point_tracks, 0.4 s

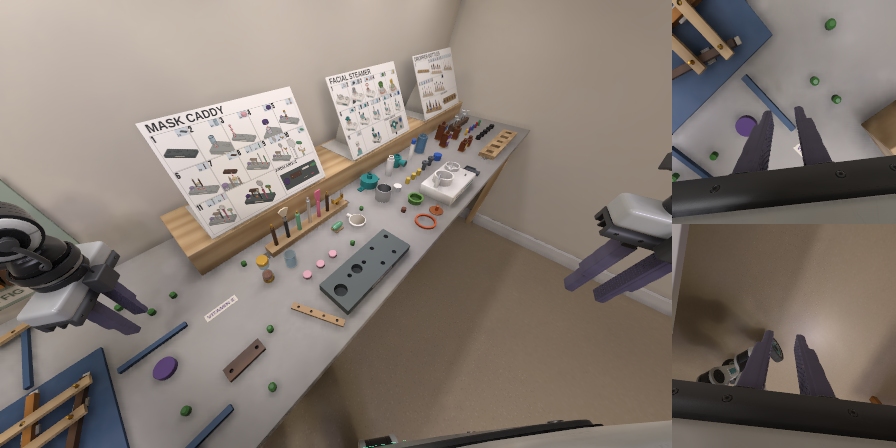R 430 108 383, 0 70 71, 86 36 -36, 30. L -407 191 452, 0 71 71, -23 -69 69, 30. Base. Head -7 45. Camera 545, 0 -71 -71
0: (658.7, 241.2, 0.297)
1: (568.7, 279.8, 0.392)
2: (605.7, 293.4, 0.374)
10: (86.5, 288.1, 0.367)
11: (137.9, 306.1, 0.469)
12: (128.2, 330.5, 0.435)
base: (0.000, 0.000, 0.000)
head: (-0.127, 0.784)

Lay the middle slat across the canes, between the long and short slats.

0: (658.4, 241.4, 0.298)
1: (568.5, 280.0, 0.392)
2: (605.5, 293.7, 0.374)
10: (59.7, 294.0, 0.355)
11: (118.2, 311.0, 0.458)
12: (107.9, 336.2, 0.424)
base: (0.000, 0.000, -0.001)
